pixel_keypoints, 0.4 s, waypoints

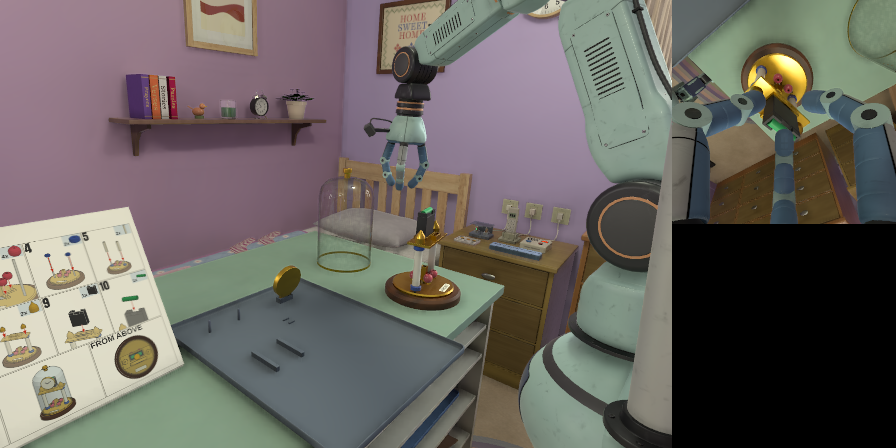R 151 -98 953, -7 95 30, 25 -28 93, 36, tips 0 -26 147, 22 13 147, -22 13 147. Base. Camera 1298, 3 -96 -27

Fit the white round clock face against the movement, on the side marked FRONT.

R506392464489473474508468468t500500500i501501500m499501500 B500500500
